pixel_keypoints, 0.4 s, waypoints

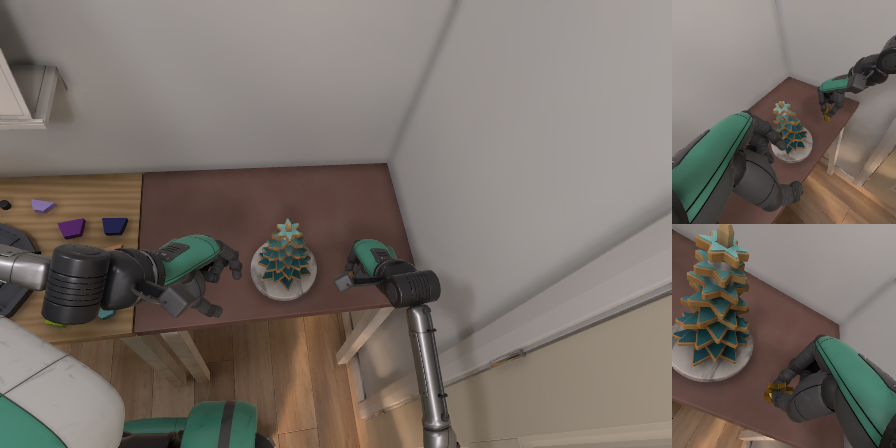R 29 100 837, -32 49 81, -10 -87 48, 0, tips 15 36 124, 19 51 126, 6 44 63, -10 41 57, -22 41 51. L -160 97 612, 24 61 76, -35 78 -52, 28, tips 15 -17 124, 15 -77 125, 6 -43 74, -10 -40 66, -21 -39 59. Base. Camera 1667, 15 -49 -86

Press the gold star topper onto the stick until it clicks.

R532469366507532380506512385t503516494i501483493m500500500r500500500l500501499 L347528500381621498399574502t500500500m500499499l500500499 B500500500
